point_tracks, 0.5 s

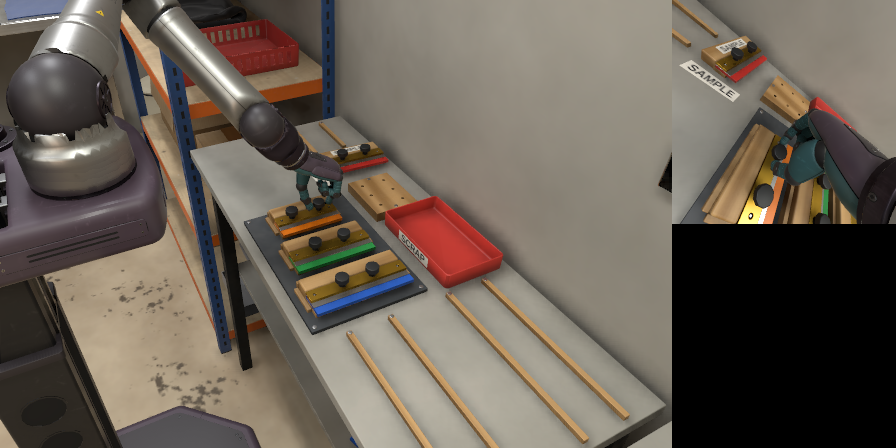R -32 -46 1124, 0 79 61, 89 -28 36, 17, tips 15 24 124, 16 67 125, 7 45 69, -10 42 62, -21 41 56. Base. Camera 1552, 0 -79 -61
0: (317.8, 149.1, 1.051)
1: (310.9, 202.8, 1.118)
2: (327.2, 197.9, 1.131)
3: (0.015, 0.024, 0.124)
4: (0.016, 0.067, 0.125)
5: (0.007, 0.045, 0.069)
6: (-0.010, 0.042, 0.062)
7: (-0.021, 0.041, 0.056)
base: (0.000, 0.000, 0.000)

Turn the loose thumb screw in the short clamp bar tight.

0: (317.9, 149.1, 1.051)
1: (314.5, 201.8, 1.120)
2: (324.1, 199.0, 1.128)
3: (0.004, 0.036, 0.124)
4: (0.029, 0.055, 0.124)
7: (-0.021, 0.041, 0.055)
